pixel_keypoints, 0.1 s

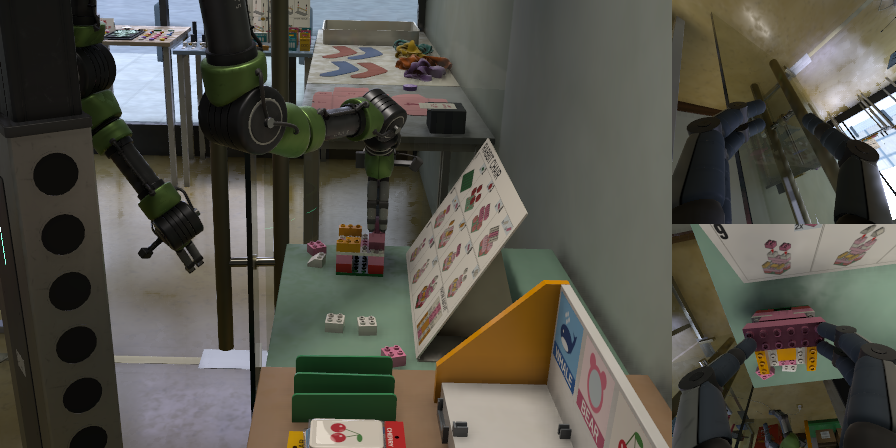R 84 -16 1555, -1 93 36, -7 36 -93, 67, tips 0 -40 145, 12 44 146, -12 44 146. L -338 69 1720, 7 49 87, -66 -63 41, 41, tips 0 29 145, 12 -28 147, -12 -28 147. Base. Camera 1436, 2 -93 -37

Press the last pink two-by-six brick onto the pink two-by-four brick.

R542403501541480497540498506t500521496i500482498m500482498 L335505500340530501358560499t500500500i500499500m500499500 B500500500
